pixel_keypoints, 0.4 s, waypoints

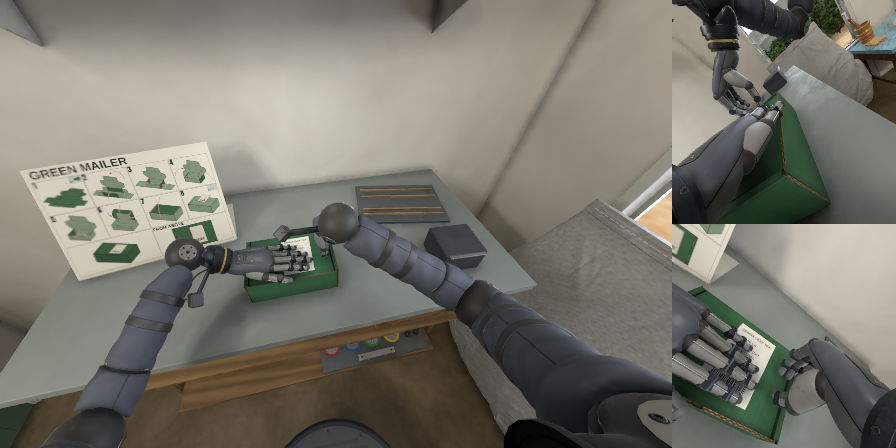R -34 63 642, -1 70 72, -21 -70 68, 22, tips 15 28 124, 21 64 125, 4 65 125, -13 66 122, -28 68 109. L -157 151 641, 31 59 75, -93 37 9, 29, tips 56 -104 74, 26 -143 97, 3 -154 101, -18 -145 98, -40 -123 85. Base. Camera 1426, 0 -71 -70

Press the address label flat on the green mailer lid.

R484485504487544500485523508t501498501i501509502m500502502r500500500l500500500 L416554510433590506445583509t499500500i503504505m505507507r501501502l500501501 B500500500
